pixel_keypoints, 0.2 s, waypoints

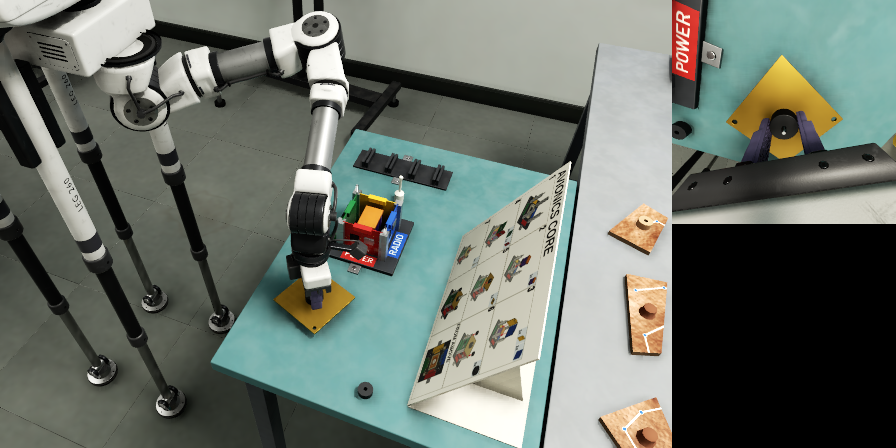R -42 137 1039, 1 69 73, 23 71 -67, 35. Base. Camera 884, -1 -69 -73

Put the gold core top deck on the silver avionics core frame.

R485479459486540452488552474 B500500500
